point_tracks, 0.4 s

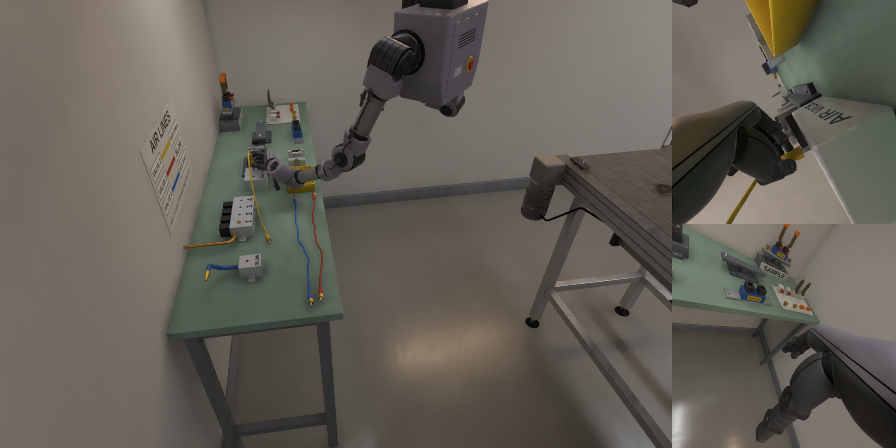R 176 -580 1974, 4 80 61, -79 -34 50, 96, tips 15 -12 123, 26 105 124, 5 106 125, -11 40 66, -27 38 59. L -347 -261 1707, -90 -5 43, -38 58 -73, 9, tips 15 -34 124, 21 -57 126, 5 -58 125, -12 -43 55, -28 -40 51. Base. Camera 904, -4 -80 -60
0: (371.3, 80.4, 1.901)
1: (380.9, 107.4, 1.945)
2: (361.1, 102.7, 2.003)
3: (0.015, -0.012, 0.123)
4: (0.026, 0.105, 0.124)
5: (0.005, 0.106, 0.125)
6: (-0.011, 0.040, 0.066)
7: (-0.027, 0.038, 0.059)
10: (277.1, 161.2, 1.655)
11: (251.6, 163.3, 1.696)
12: (255.2, 160.2, 1.717)
13: (0.015, -0.034, 0.124)
14: (0.021, -0.057, 0.126)
15: (0.005, -0.058, 0.125)
16: (-0.012, -0.043, 0.055)
17: (-0.028, -0.040, 0.051)
base: (0.000, 0.000, 0.000)

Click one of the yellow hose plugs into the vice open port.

7: (-0.027, 0.038, 0.060)
10: (277.4, 162.3, 1.658)
11: (252.5, 163.9, 1.703)
12: (254.9, 161.7, 1.717)
13: (0.017, -0.049, 0.118)
14: (0.020, -0.047, 0.122)
15: (0.005, -0.052, 0.123)
17: (-0.027, -0.040, 0.051)
